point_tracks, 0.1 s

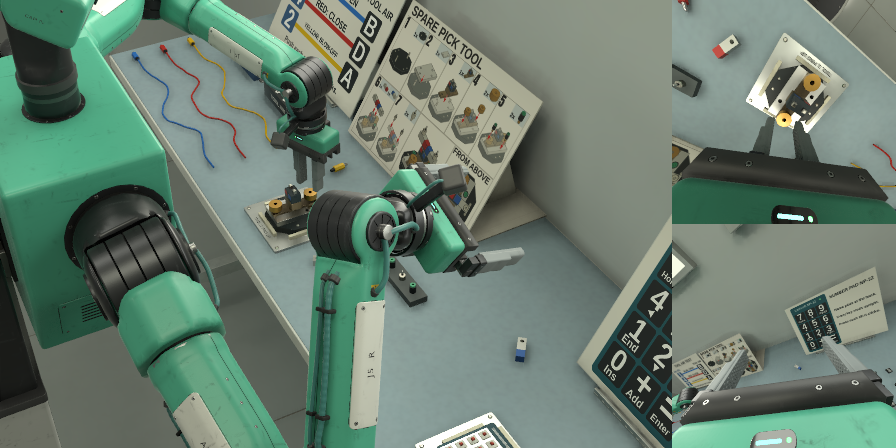R 169 -10 1204, 73 -6 68, 47 78 -42, 110. L -48 -80 1920, 2 77 64, -77 -40 50, 28. Base. Camera 2125, -2 -77 -64
0: (411.1, 220.5, 1.123)
1: (453.2, 171.0, 1.232)
2: (512.9, 258.9, 1.177)
10: (306.5, 124.4, 1.844)
11: (298.8, 174.0, 1.932)
12: (318.8, 184.0, 1.908)
base: (0.000, 0.000, 0.000)

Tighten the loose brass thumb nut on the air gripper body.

0: (411.1, 220.6, 1.123)
1: (453.3, 171.1, 1.232)
2: (513.0, 258.9, 1.177)
10: (306.1, 124.2, 1.842)
11: (295.7, 177.3, 1.923)
12: (321.6, 179.9, 1.915)
